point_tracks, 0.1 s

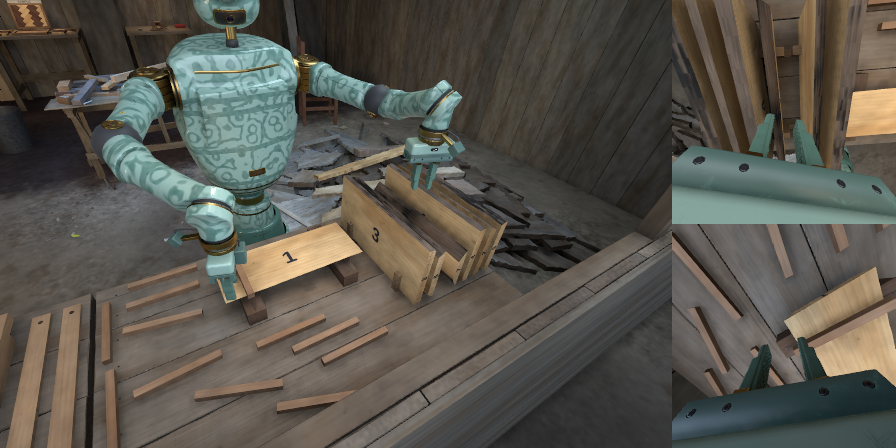R -230 137 707, -3 79 62, -20 -61 77, 38. L 224 -105 844, -4 80 60, -98 9 -18, 28. Base. Camera 671, 3 -79 -61
0: (219.7, 244.6, 0.633)
1: (229.5, 295.6, 0.685)
2: (230.8, 275.7, 0.729)
10: (430.3, 139.3, 0.772)
11: (411.8, 183.6, 0.840)
12: (428.9, 182.4, 0.849)
base: (0.000, 0.000, 0.000)

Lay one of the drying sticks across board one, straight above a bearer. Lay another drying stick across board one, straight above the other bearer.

10: (430.3, 139.3, 0.772)
11: (411.9, 183.6, 0.840)
12: (428.9, 182.4, 0.849)
base: (0.003, -0.003, 0.011)
